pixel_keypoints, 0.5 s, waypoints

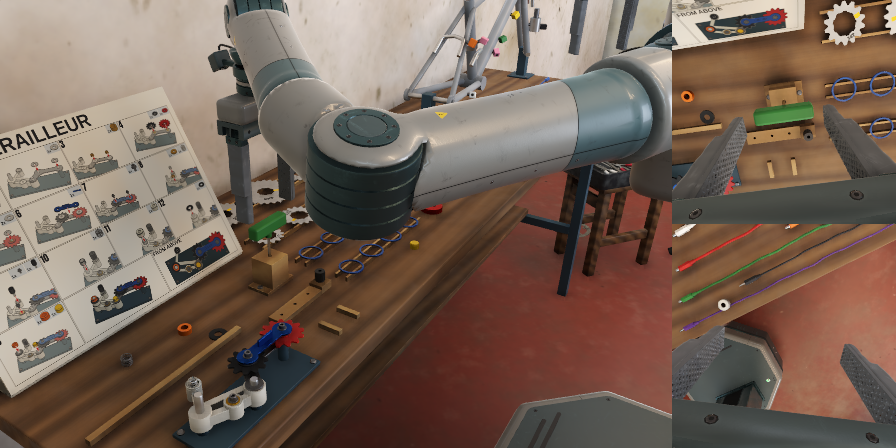R 606 -410 1467, 0 89 46, 93 -17 33, 128. L -102 -32 932, 0 89 46, 56 -38 74, 85. Base. Camera 1323, 0 -89 -46

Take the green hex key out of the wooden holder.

R770154500 L427384517 B500500500
